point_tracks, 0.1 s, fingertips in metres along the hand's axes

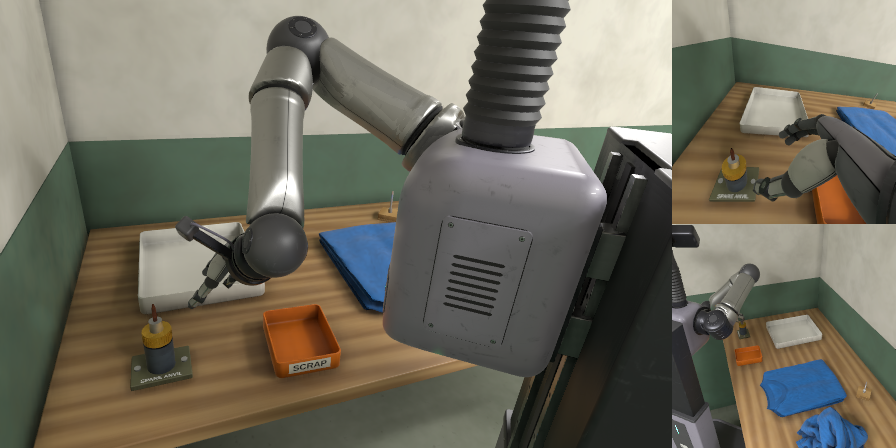R -189 89 614, -68 65 34, 5 -42 90, 60, tips 13 3 104, 20 76 105, 5 76 105, -8 34 56. Base. Camera 526, 7 -90 -43
0: (254.2, 231.1, 0.572)
1: (193.3, 301.6, 0.577)
2: (211.9, 270.5, 0.650)
3 thumb: (0.013, 0.003, 0.104)
4 index: (0.020, 0.076, 0.105)
5 middle: (0.005, 0.076, 0.105)
6 ring: (-0.008, 0.034, 0.056)
base: (0.000, 0.000, 0.000)

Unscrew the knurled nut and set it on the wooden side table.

0: (240.1, 230.7, 0.560)
1: (182.0, 299.8, 0.579)
2: (211.1, 270.5, 0.650)
3 thumb: (0.013, 0.002, 0.104)
4 index: (0.020, 0.076, 0.106)
